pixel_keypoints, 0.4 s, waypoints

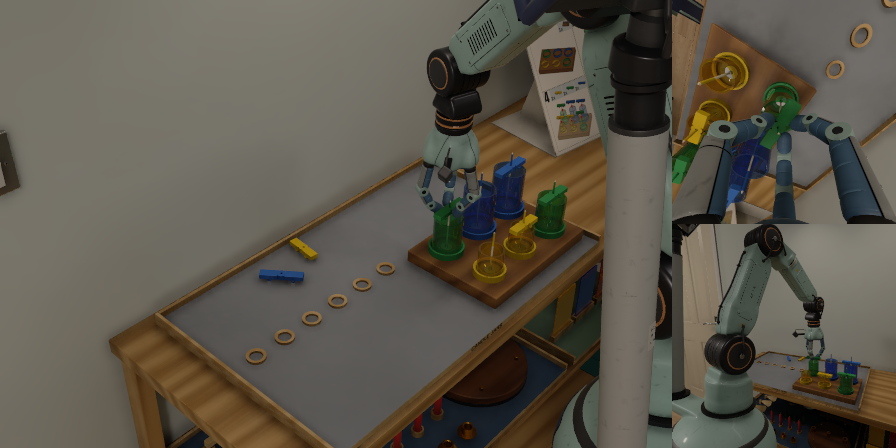R 188 -33 1454, 1 81 58, -73 -39 55, 17, tips 0 -21 147, 13 8 145, -12 7 146. Base. Camera 948, -1 -81 -58

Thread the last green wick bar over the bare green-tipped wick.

R613387505614482508603473502t500504498i501498500m500497499 B500499500
